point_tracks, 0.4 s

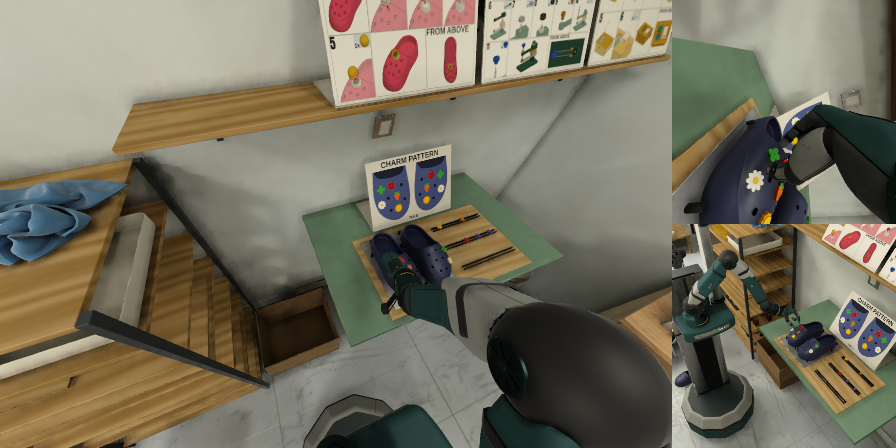R 197 143 760, 33 25 91, -40 -84 38, 17, tips 15 25 125, 15 70 126, 6 43 74. Base. Head 70 50. Camera 1618, 0 -64 -77
0: (388.9, 261.8, 0.651)
1: (395.7, 270.0, 0.753)
2: (390.4, 260.2, 0.767)
3: (0.015, 0.025, 0.125)
4: (0.015, 0.070, 0.126)
5: (0.006, 0.043, 0.074)
base: (0.000, 0.000, 0.000)
head: (1.220, 0.874)

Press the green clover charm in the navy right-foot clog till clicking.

0: (391.4, 267.0, 0.647)
1: (398.2, 274.6, 0.749)
2: (392.8, 264.6, 0.762)
3: (0.015, 0.024, 0.125)
4: (0.015, 0.069, 0.126)
